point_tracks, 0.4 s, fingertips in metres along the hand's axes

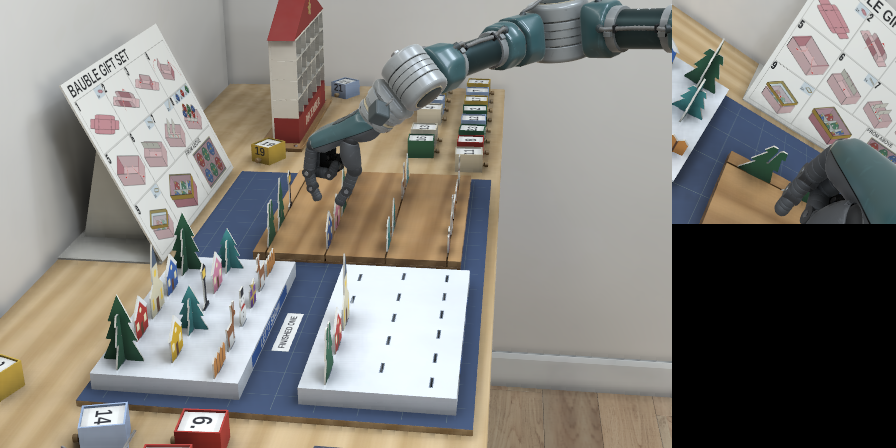R -11 -44 1510, -9 91 41, -94 -21 26, 10, tips 15 29 124, 15 64 125, 7 43 74, -10 40 66, -21 39 59. Base. Camera 654, -2 -92 -39
0: (334.6, 117.1, 1.460)
1: (337.2, 195.7, 1.506)
2: (318.3, 191.7, 1.513)
3 thumb: (0.015, 0.029, 0.124)
4 index: (0.015, 0.064, 0.125)
5 middle: (0.007, 0.043, 0.074)
6 ring: (-0.010, 0.040, 0.066)
7 little: (-0.021, 0.039, 0.059)
base: (0.000, 0.000, 0.000)

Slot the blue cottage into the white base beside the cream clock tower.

0: (334.2, 130.0, 1.466)
1: (335.3, 207.3, 1.513)
2: (320.7, 204.2, 1.519)
3 thumb: (0.015, 0.033, 0.124)
4 index: (0.015, 0.059, 0.125)
5 middle: (0.007, 0.043, 0.073)
6 ring: (-0.010, 0.040, 0.065)
7 little: (-0.020, 0.039, 0.059)
